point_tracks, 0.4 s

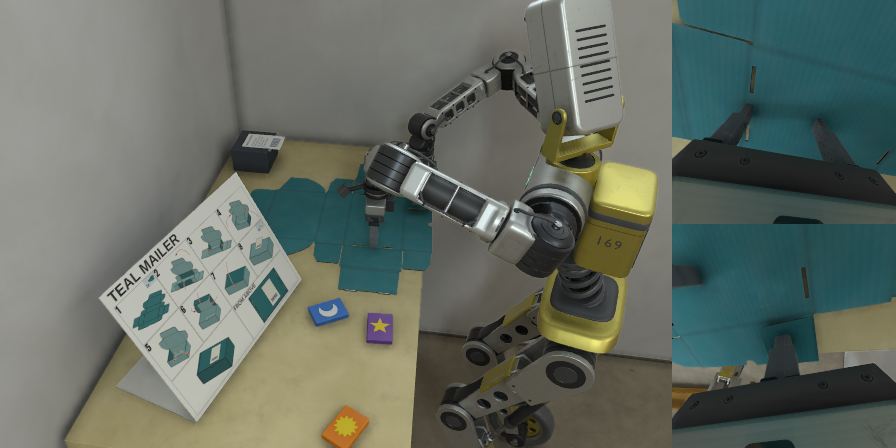R 219 -66 1605, -3 89 46, 13 -45 88, 0. L 100 19 1510, 0 79 61, 13 -61 78, 84. Base. Camera 960, 0 -79 -62
0: (419.1, 157.9, 1.550)
1: (415.1, 200.6, 1.596)
2: (415.1, 197.6, 1.614)
10: (375.9, 192.3, 1.436)
11: (375.3, 218.3, 1.551)
12: (372.1, 243.3, 1.470)
base: (0.000, 0.000, 0.000)

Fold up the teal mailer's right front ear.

0: (409.1, 138.5, 1.514)
1: (404.6, 180.7, 1.574)
2: (405.0, 177.0, 1.590)
10: (375.3, 198.0, 1.446)
11: (374.9, 223.4, 1.561)
12: (371.8, 248.6, 1.480)
